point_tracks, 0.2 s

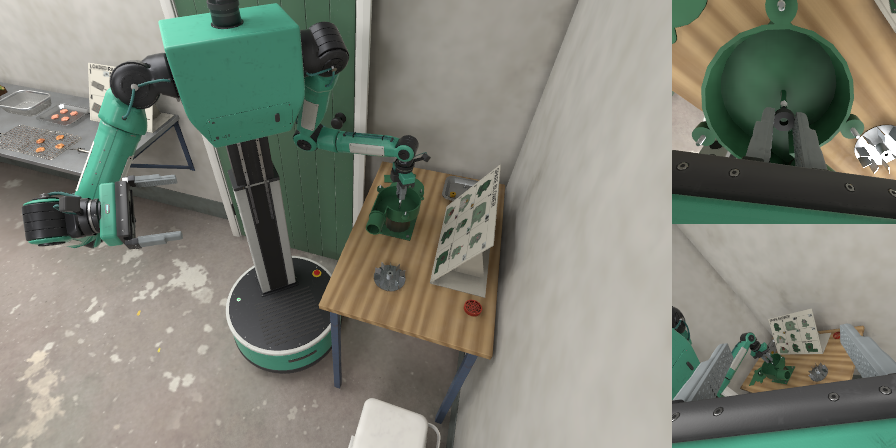R -316 -33 745, 95 -14 27, 23 91 -34, 110. L 248 -114 1475, 2 70 71, 24 68 -69, 20. Base. Camera 1151, -2 -70 -72
0: (102.7, 214.3, 0.713)
1: (169.0, 176.7, 0.767)
2: (174.7, 237.1, 0.723)
10: (403.1, 168.0, 1.390)
11: (401.6, 196.6, 1.461)
12: (397.9, 190.0, 1.488)
base: (0.000, 0.000, 0.000)

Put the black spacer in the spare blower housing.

0: (102.6, 214.3, 0.713)
1: (169.0, 176.8, 0.767)
2: (174.6, 237.2, 0.723)
10: (403.3, 168.5, 1.391)
11: (400.9, 195.3, 1.469)
12: (399.0, 192.0, 1.483)
